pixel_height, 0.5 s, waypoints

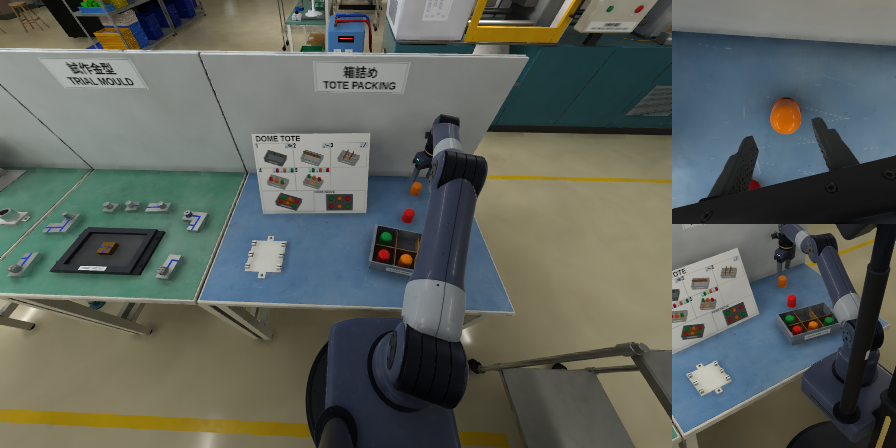R 346 621 694, -3 100 6, 95 1 32, 60. Base. Camera 713, 0 81 59, 100 0 0

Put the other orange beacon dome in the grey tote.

R418182063 B500500500
